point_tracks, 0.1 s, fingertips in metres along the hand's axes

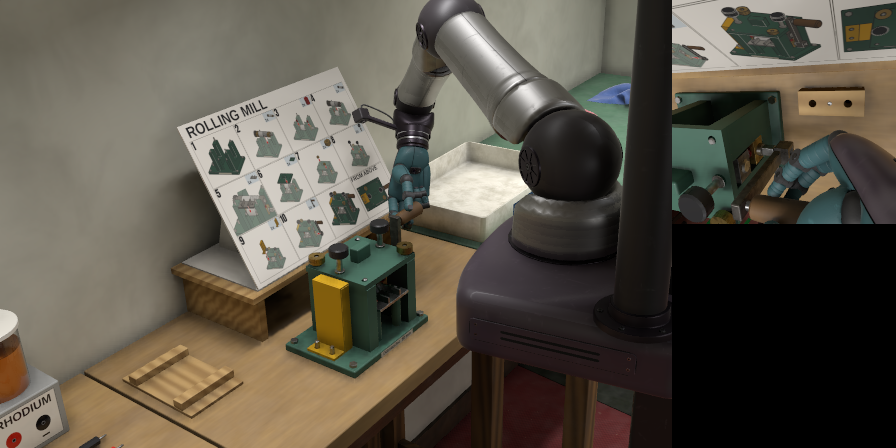R 124 -20 1520, 6 62 -78, -18 78 61, 16, tips 15 31 124, 24 62 125, 6 63 125, -10 43 56, -22 42 51. Camera 798, -6 -91 -42
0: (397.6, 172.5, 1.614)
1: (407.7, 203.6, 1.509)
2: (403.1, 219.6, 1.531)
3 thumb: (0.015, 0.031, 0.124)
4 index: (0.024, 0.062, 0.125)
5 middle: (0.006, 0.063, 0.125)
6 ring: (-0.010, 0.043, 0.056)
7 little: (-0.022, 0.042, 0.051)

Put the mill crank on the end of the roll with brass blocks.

0: (396.2, 172.8, 1.610)
1: (405.2, 207.3, 1.509)
2: (402.5, 216.8, 1.522)
3 thumb: (0.017, 0.052, 0.117)
4 index: (0.022, 0.049, 0.121)
5 middle: (0.006, 0.051, 0.120)
7 little: (-0.021, 0.041, 0.051)
